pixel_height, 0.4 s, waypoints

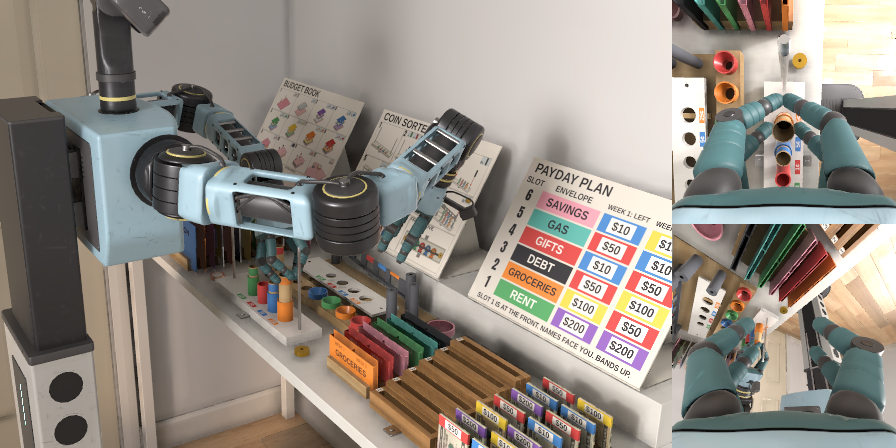R 110 537 1414, -40 91 13, -32 0 -95, 60, tips 19 -38 131, 19 38 131, -19 38 131, -19 -38 131. L -92 666 1577, 25 88 -39, -85 1 -53, 0, tips 19 5 131, 19 -8 130, -19 -20 131, -19 19 131. Base. Camera 788, 0 34 94, 100 0 0

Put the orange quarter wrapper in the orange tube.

R398242251500500500501t500499500i500500500m500500500r500499500 L288288090500500500500t500499499i500504499m500505498r500495498 B500500500
